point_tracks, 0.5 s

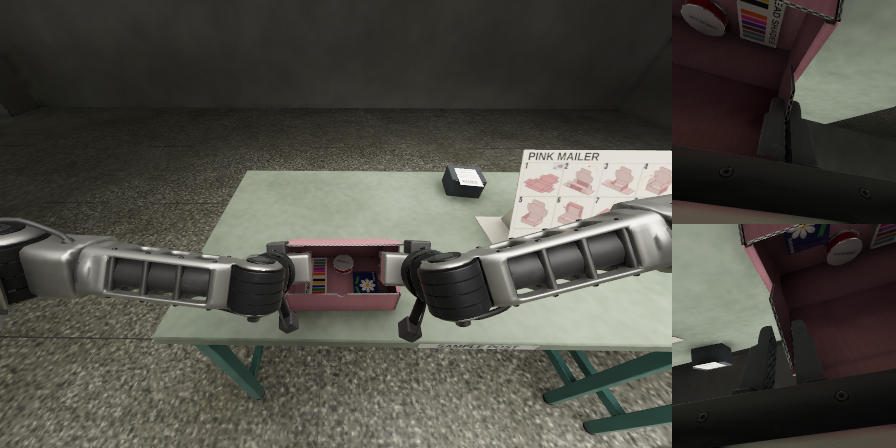R 126 74 461, -1 3 100, -100 -5 0, 16. L -99 75 498, -1 -1 100, -100 6 0, 2. Base. Head 0 43. Camera 528, 0 -73 -68
0: (420.8, 270.6, 0.342)
1: (407.2, 260.6, 0.462)
2: (389.1, 259.7, 0.461)
10: (274.9, 269.9, 0.378)
11: (283.9, 258.2, 0.498)
12: (294.2, 257.6, 0.498)
base: (0.000, 0.000, 0.000)
head: (0.000, 0.751)

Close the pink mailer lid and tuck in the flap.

0: (467.7, 247.0, 0.333)
1: (435.0, 262.5, 0.450)
2: (404.6, 254.6, 0.440)
10: (274.8, 270.2, 0.378)
11: (284.4, 258.1, 0.498)
12: (293.6, 257.6, 0.498)
head: (0.001, 0.749)
